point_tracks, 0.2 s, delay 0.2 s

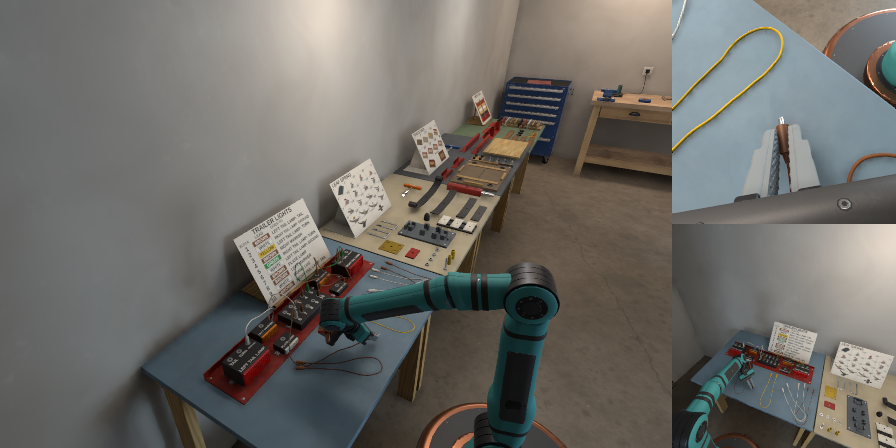R 126 382 1345, 60 47 64, 47 45 -76, 10. Base. Camera 1859, -1 -87 -49
0: (351.7, 323.6, 1.268)
1: (369.5, 331.5, 1.357)
2: (374.2, 337.4, 1.333)
base: (0.000, 0.000, 0.000)

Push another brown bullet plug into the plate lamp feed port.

0: (349.5, 301.3, 1.222)
1: (355.9, 319.5, 1.310)
2: (357.9, 324.4, 1.295)
